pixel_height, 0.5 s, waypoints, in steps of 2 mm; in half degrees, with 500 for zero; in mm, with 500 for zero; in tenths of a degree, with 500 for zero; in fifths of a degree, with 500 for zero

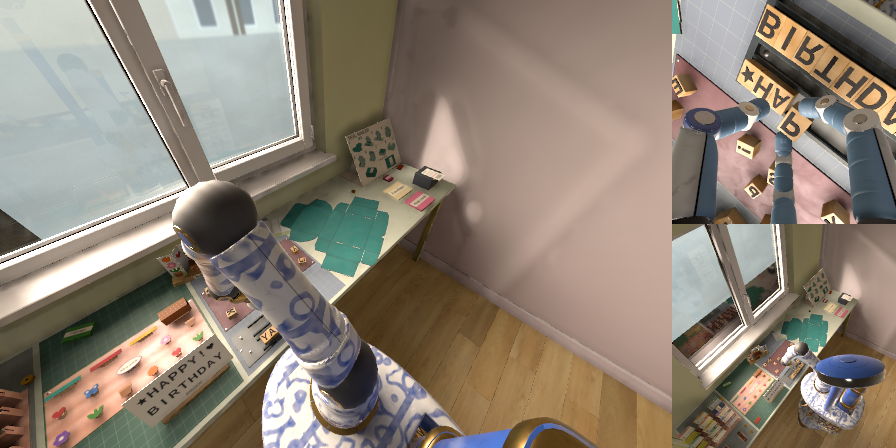R -197 715 370, 30 90 31, -63 43 -64, 32, tips 0 -24 147, 21 12 147, -21 12 146. Base. Head -46 44. Camera 1536, 0 69 72, 100 0 0

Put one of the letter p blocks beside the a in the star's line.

R279300402500498500485t500499501i495499498m505500498 B500500500
